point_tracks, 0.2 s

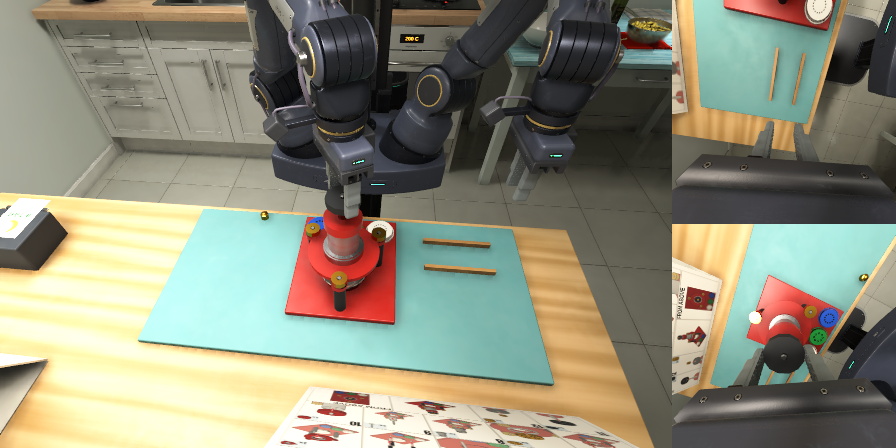R 11 -43 583, 3 68 73, -38 -67 64, 56. L 308 -63 627, 3 68 73, 3 -73 68, 28. Base. Camera 1495, -3 -68 -73
0: (340.1, 129.3, 0.496)
1: (351.7, 211.1, 0.559)
2: (332.8, 181.2, 0.608)
10: (544.5, 123.4, 0.539)
11: (512.7, 176.4, 0.643)
12: (521.3, 195.2, 0.611)
base: (0.000, 0.000, 0.000)

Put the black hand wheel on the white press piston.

0: (340.2, 137.2, 0.504)
1: (349.7, 214.0, 0.572)
2: (334.1, 188.6, 0.613)
10: (544.5, 123.3, 0.539)
11: (512.8, 176.3, 0.643)
12: (521.4, 195.1, 0.610)
